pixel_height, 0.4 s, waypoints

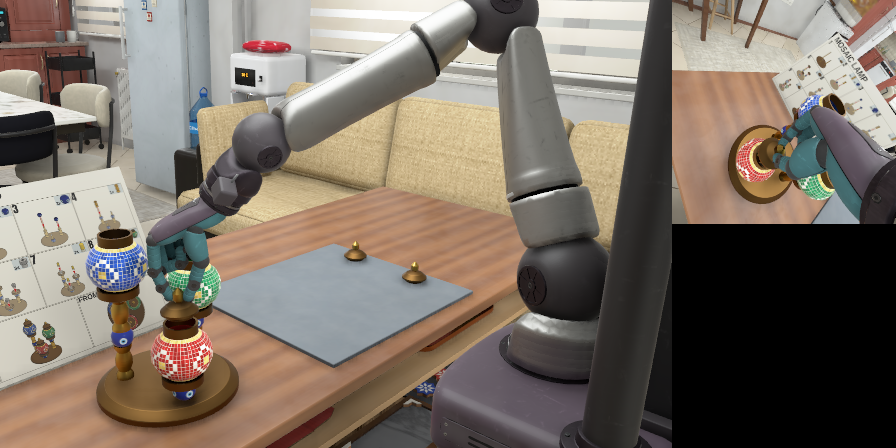R -204 383 849, 0 100 0, -100 0 6, 3, tips 15 35 124, 16 60 125, 7 45 63, -10 43 56, -22 42 51. Base. Camera 566, 1 31 95, 100 -2 0

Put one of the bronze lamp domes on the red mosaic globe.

R179297173499500503497t501511497i501489497m500500500r499499500l501499501 B500501500
